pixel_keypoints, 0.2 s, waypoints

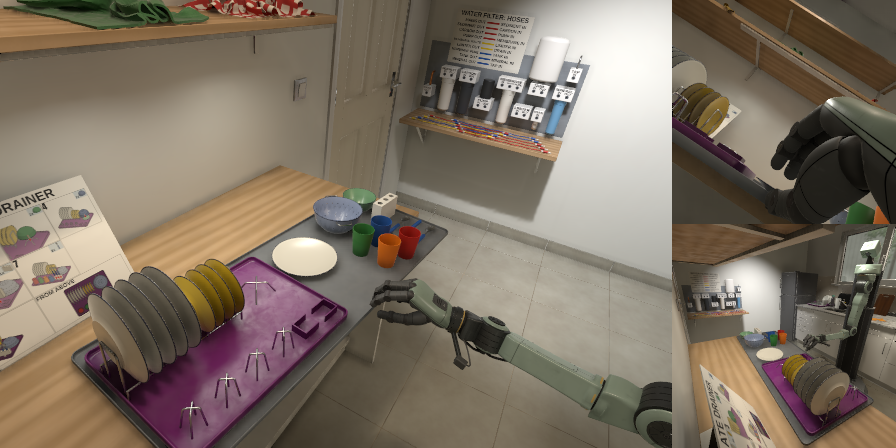R 110 205 1018, -87 18 46, -36 -87 -34, 22, tips 19 36 149, 30 77 150, 8 77 150, -13 48 80. Base. Camera 726, 9 -85 -52

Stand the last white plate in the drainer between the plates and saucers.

R579637455534653461527628459t500500500i500499500m500500499r500500500 B500500500
